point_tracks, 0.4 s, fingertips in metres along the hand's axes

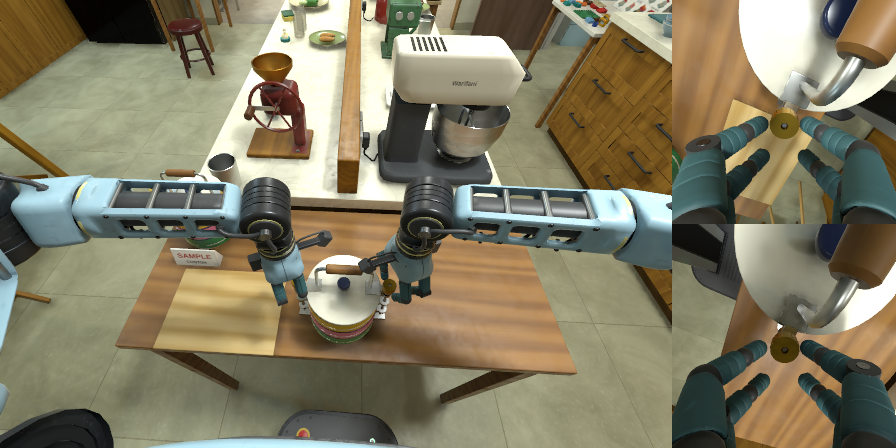R 123 114 563, 0 61 80, -35 -74 57, 30, tips 19 -23 131, 19 23 131, -19 22 131, -19 -22 131. L -93 115 561, 0 60 80, 36 74 -57, 29, tips 19 22 131, 19 -22 131, -19 -22 131, -19 22 131. Base. Head 4 53. Camera 682, 0 -60 -80
0: (410.7, 248.2, 0.467)
1: (404.1, 292.4, 0.549)
2: (392.0, 270.4, 0.577)
3 thumb: (0.019, -0.023, 0.131)
4 index: (0.019, 0.023, 0.131)
5 middle: (-0.019, 0.022, 0.131)
6 ring: (-0.019, -0.022, 0.131)
10: (277.4, 249.4, 0.466)
11: (290.7, 293.1, 0.548)
12: (284.1, 271.6, 0.575)
13 thumb: (0.019, 0.022, 0.131)
14 index: (0.019, -0.022, 0.131)
15 middle: (-0.019, -0.022, 0.131)
16 ring: (-0.019, 0.022, 0.131)
base: (0.000, 0.000, 0.000)
head: (0.065, 0.919)

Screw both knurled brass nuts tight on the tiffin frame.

0: (406.2, 243.4, 0.472)
1: (400.3, 280.6, 0.563)
2: (388.3, 273.1, 0.573)
3 thumb: (0.019, -0.015, 0.131)
4 index: (0.019, 0.018, 0.130)
5 middle: (-0.019, 0.014, 0.131)
6 ring: (-0.019, -0.014, 0.131)
10: (280.5, 253.9, 0.461)
11: (295.4, 290.2, 0.551)
12: (284.5, 282.1, 0.562)
13 thumb: (0.019, 0.017, 0.129)
14 index: (0.019, -0.011, 0.128)
15 middle: (-0.019, -0.011, 0.128)
16 ring: (-0.019, 0.011, 0.128)
head: (0.064, 0.918)
